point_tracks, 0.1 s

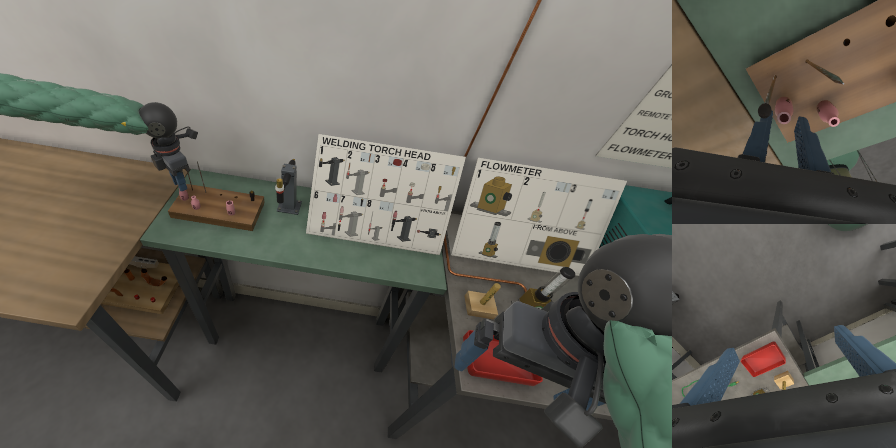R 215 192 387, -10 68 73, -92 -34 19, 110. L -473 -122 957, -9 67 73, 70 57 -44, 27. Base. Camera 1604, 10 -67 -73
0: (574.7, 339.9, 0.299)
1: (567.1, 403.5, 0.375)
2: (458.0, 357.1, 0.400)
10: (167.2, 149.0, 0.869)
11: (182.6, 186.6, 0.947)
12: (175.1, 178.6, 0.967)
base: (0.000, 0.000, 0.000)

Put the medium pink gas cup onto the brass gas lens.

0: (574.6, 339.8, 0.300)
1: (566.9, 403.3, 0.375)
2: (457.9, 356.9, 0.400)
10: (168.4, 153.1, 0.879)
11: (183.6, 190.0, 0.956)
12: (176.2, 182.0, 0.977)
